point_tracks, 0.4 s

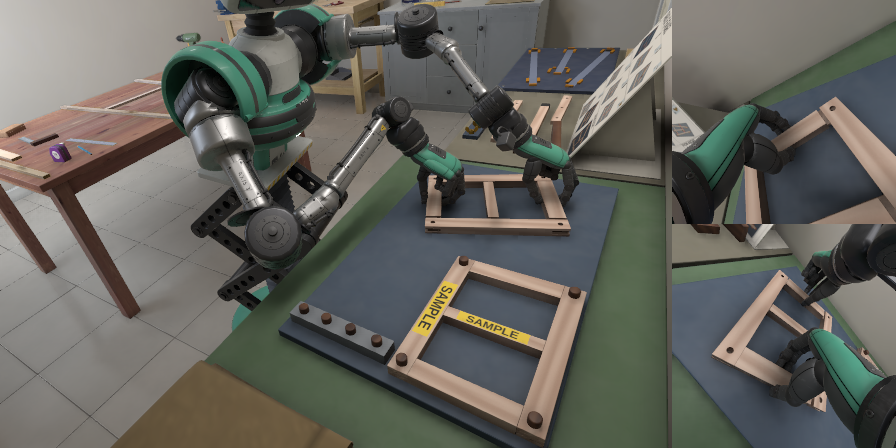R 227 -55 892, 9 81 57, 97 7 -25, 26, tips 13 13 125, 21 54 122, 6 54 122, -10 43 56, -22 42 51. L 426 -54 840, 19 82 54, -95 3 30, 25, tips 18 -36 123, 27 -76 127, 9 -76 127, -10 -43 56, -22 -42 51. Base. Camera 519, -13 -82 -56
0: (443.6, 146.4, 0.823)
1: (429.4, 196.9, 0.898)
2: (451.1, 198.1, 0.887)
3: (0.013, 0.013, 0.125)
4: (0.021, 0.054, 0.122)
5: (0.006, 0.054, 0.122)
6: (-0.010, 0.043, 0.056)
7: (-0.022, 0.042, 0.051)
10: (549.3, 141.9, 0.776)
11: (532.3, 197.1, 0.847)
12: (556.7, 196.0, 0.833)
13: (0.018, -0.036, 0.123)
14: (0.027, -0.076, 0.127)
15: (0.009, -0.076, 0.127)
16: (-0.010, -0.043, 0.056)
17: (-0.022, -0.042, 0.051)
base: (0.000, 0.000, 0.000)

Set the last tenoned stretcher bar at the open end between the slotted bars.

0: (443.1, 145.8, 0.821)
1: (428.2, 196.6, 0.896)
2: (452.8, 197.7, 0.883)
3: (0.012, 0.011, 0.124)
4: (0.021, 0.058, 0.122)
5: (0.006, 0.059, 0.121)
7: (-0.021, 0.041, 0.052)
10: (550.3, 144.3, 0.774)
11: (529.9, 199.2, 0.847)
12: (557.7, 198.8, 0.831)
13: (0.018, -0.032, 0.123)
14: (0.028, -0.079, 0.126)
15: (0.009, -0.079, 0.127)
16: (-0.010, -0.043, 0.055)
